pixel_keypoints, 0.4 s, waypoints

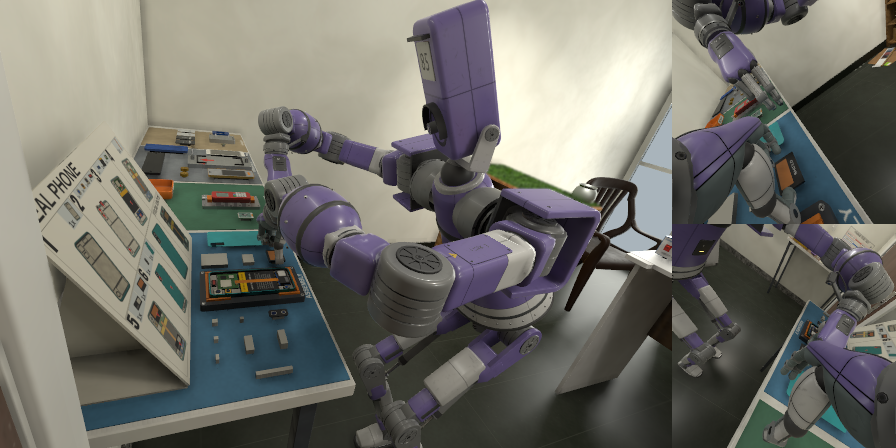R -150 -45 920, -21 81 55, 31 59 -75, 73, tips 15 3 124, 24 91 126, 6 91 125, -10 40 66. L -143 70 799, -18 88 44, 34 48 -81, 34, tips 15 -13 109, 16 -80 111, 6 -43 74, -10 -40 66. Base. Camera 442, 17 -89 -42

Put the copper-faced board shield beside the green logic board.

R449413500440460497447487504t500500500i500500500r500500499 L443480505439557507436541500t500500500i500500500m500500500r500500500 B500500500
